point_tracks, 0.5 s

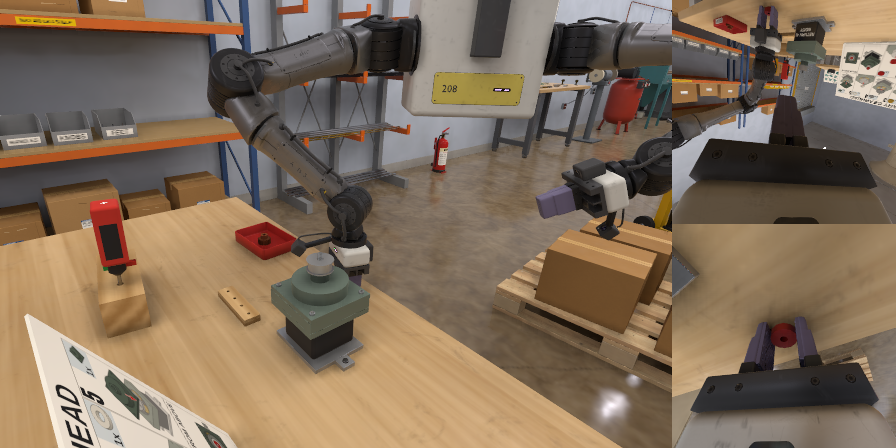R 23 128 826, -2 91 41, -33 -39 86, 28. L 357 -31 673, -92 35 20, -5 40 -91, 0. Base. Camera 467, 2 -91 -41
0: (348.3, 232.2, 0.778)
1: (350.4, 290.6, 0.806)
2: (342.1, 278.4, 0.847)
10: (620.7, 178.4, 0.649)
11: (548.2, 206.6, 0.664)
12: (543.1, 202.4, 0.683)
base: (0.000, 0.000, 0.000)

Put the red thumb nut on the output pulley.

0: (347.0, 203.4, 0.739)
1: (347.8, 262.1, 0.780)
2: (341.9, 257.8, 0.795)
10: (620.5, 178.5, 0.650)
11: (548.1, 206.8, 0.664)
12: (542.9, 202.5, 0.683)
